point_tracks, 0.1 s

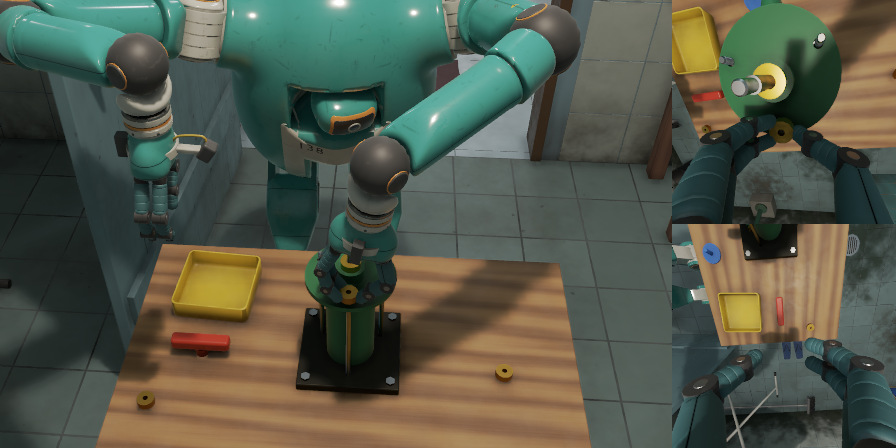R -231 -12 1122, 0 74 67, -9 67 -74, 46, tips 0 -32 146, 12 31 147, -12 31 147. L 21 94 1154, -14 70 70, 95 30 -11, 14, tips 0 16 144, 12 -16 146, -12 -15 145. Base. Camera 1049, -1 -74 -67
0: (151.4, 142.6, 1.042)
1: (170.4, 198.4, 1.147)
2: (158.8, 230.6, 1.098)
3: (0.000, -0.032, 0.146)
4: (0.012, 0.031, 0.147)
5: (-0.012, 0.031, 0.147)
10: (363.6, 231.3, 1.069)
11: (361.6, 294.6, 1.152)
12: (338.1, 287.1, 1.156)
13: (0.000, 0.016, 0.144)
14: (0.012, -0.016, 0.146)
15: (-0.012, -0.015, 0.145)
base: (0.000, 0.000, 0.000)

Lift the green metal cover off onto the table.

0: (151.7, 141.9, 1.042)
1: (170.7, 197.8, 1.147)
2: (159.0, 230.0, 1.098)
4: (0.012, 0.032, 0.146)
10: (363.8, 222.7, 1.077)
11: (356.9, 287.3, 1.157)
12: (342.7, 288.2, 1.151)
13: (0.000, -0.011, 0.130)
14: (0.012, 0.006, 0.136)
15: (-0.012, 0.005, 0.136)
